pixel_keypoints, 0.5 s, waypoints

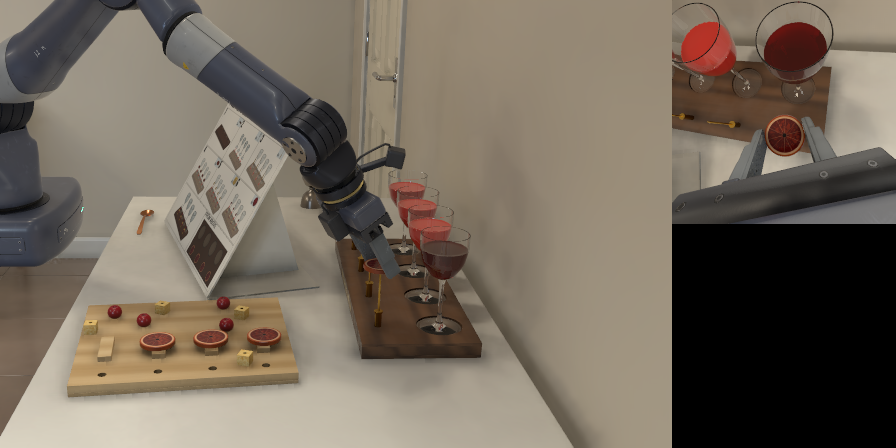R 63 53 1155, 42 76 50, 47 29 -83, 46. Base. Camera 1348, 3 -95 -31

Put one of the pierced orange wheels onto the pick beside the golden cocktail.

R509467503532555500553574507 B500500500
